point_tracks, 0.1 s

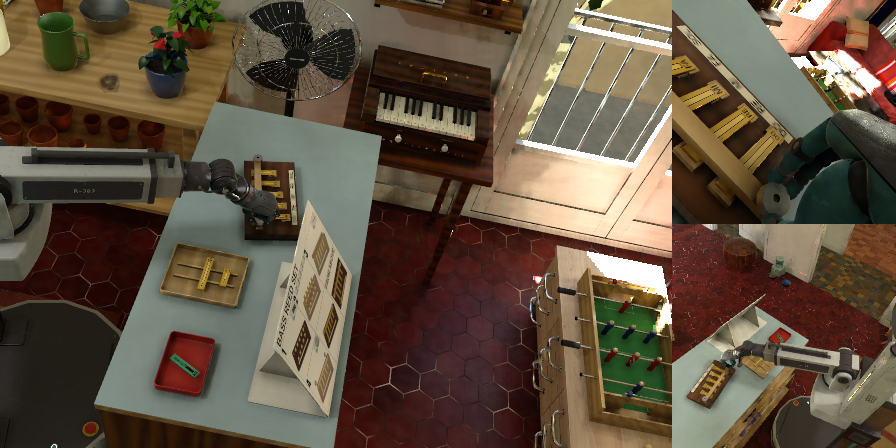R -205 -12 1981, -15 64 76, 95 -12 28, 19, tips 12 30 121, 24 65 123, 6 63 122, -8 28 66, -17 30 57. Base. Camera 1584, 14 -64 -75
0: (262.3, 188.6, 1.890)
1: (252.0, 219.3, 1.975)
2: (266.3, 217.6, 1.987)
3: (0.012, 0.030, 0.121)
4: (0.024, 0.065, 0.123)
5: (0.006, 0.063, 0.122)
6: (-0.008, 0.028, 0.066)
7: (-0.017, 0.030, 0.057)
base: (0.000, 0.000, 0.000)

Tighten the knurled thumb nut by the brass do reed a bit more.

0: (262.4, 187.9, 1.891)
1: (255.0, 218.4, 1.978)
2: (263.8, 217.4, 1.985)
3: (0.019, 0.047, 0.115)
4: (0.022, 0.058, 0.121)
5: (0.006, 0.057, 0.120)
6: (-0.008, 0.028, 0.064)
7: (-0.016, 0.030, 0.058)
